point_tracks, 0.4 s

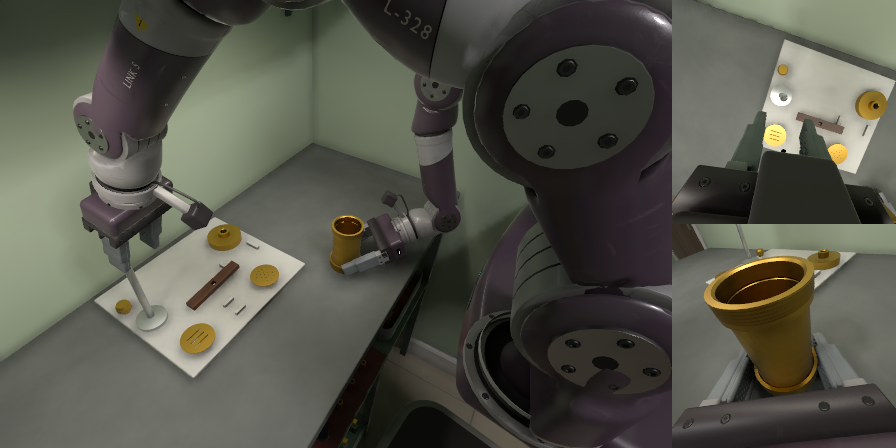R 17 68 775, -92 40 6, -23 -63 74, 66. L -287 36 521, -33 62 71, 41 -58 70, 42. Base. Camera 575, 4 -76 -65
0: (395.4, 232.6, 0.768)
1: (348.3, 269.6, 0.743)
2: (338.5, 241.2, 0.807)
10: (128.5, 190.9, 0.436)
11: (150.8, 235.3, 0.543)
12: (115.8, 262.7, 0.499)
base: (0.000, 0.000, 0.000)

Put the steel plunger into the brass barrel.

0: (395.2, 232.5, 0.768)
1: (347.5, 267.9, 0.747)
2: (338.8, 242.8, 0.803)
10: (128.4, 197.1, 0.445)
11: (150.4, 239.5, 0.552)
12: (116.0, 266.8, 0.508)
